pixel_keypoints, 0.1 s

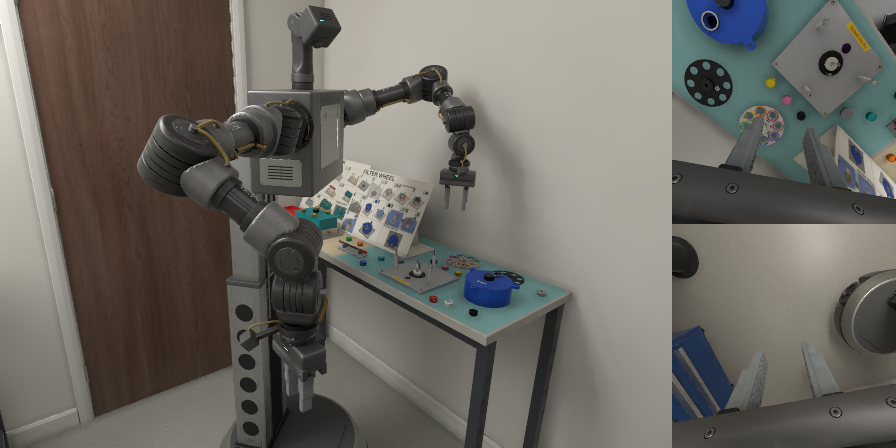R -66 307 792, -2 95 31, -55 -27 79, 39. L 401 -61 1492, -1 95 30, -93 -12 35, 44. Base. Camera 639, 1 -95 -30

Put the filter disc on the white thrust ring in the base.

R462667500 L624436530611486526630487533 B500500500
